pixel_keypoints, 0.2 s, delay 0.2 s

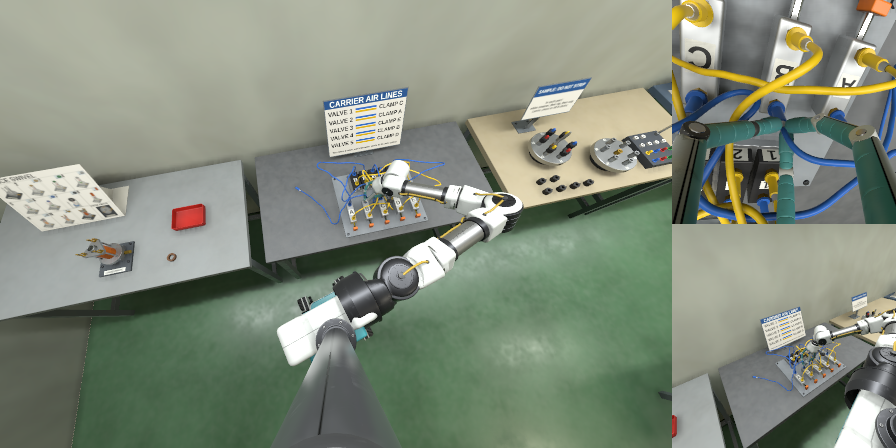R 156 -134 1169, -30 23 93, -95 -15 -27, 2, tips 0 -9 198, 5 5 199, -4 5 199. Base. Head -28 69. Camera 1140, 0 -36 -93

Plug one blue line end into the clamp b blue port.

R540444497533459499526457495t500517494i477485489m522485489 B500500500
